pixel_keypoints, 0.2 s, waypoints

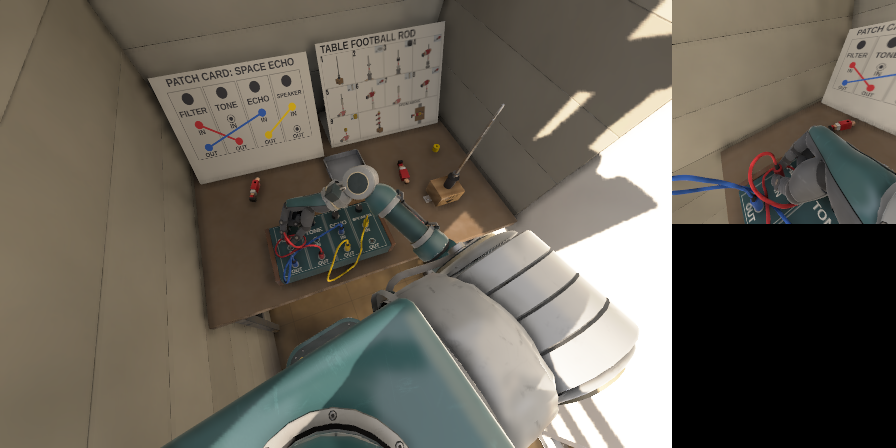R -115 33 599, -38 87 32, -87 -46 21, 2, tips 16 35 125, 16 58 126, 6 45 62, -10 43 56, -22 42 51. Head -30 63. Camera 1397, 0 -45 -89

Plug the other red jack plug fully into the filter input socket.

R469455510455523513451518510t502514496i502488496m500500500r500500500l501499501
